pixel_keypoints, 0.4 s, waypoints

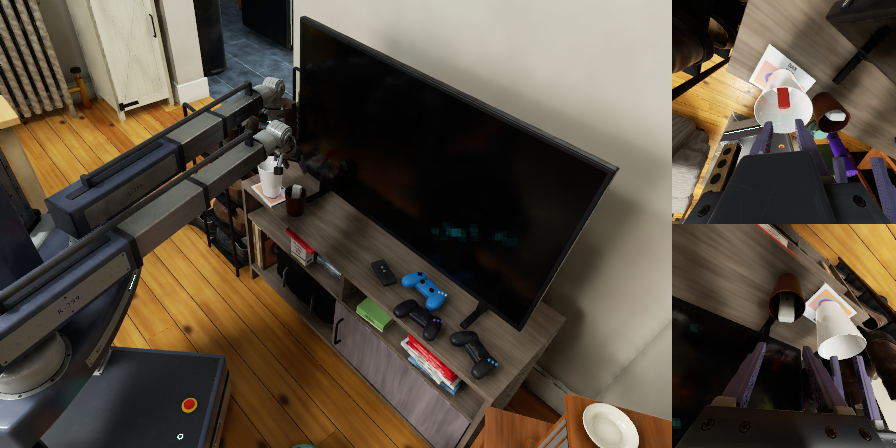R -136 -189 1549, 12 31 94, -94 -28 21, 54. L -234 -239 1627, -12 90 43, 98 17 -9, 32. Camera 1710, 6 -72 -69

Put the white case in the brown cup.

R449393495471423493444412497 L425358475436412475410405477
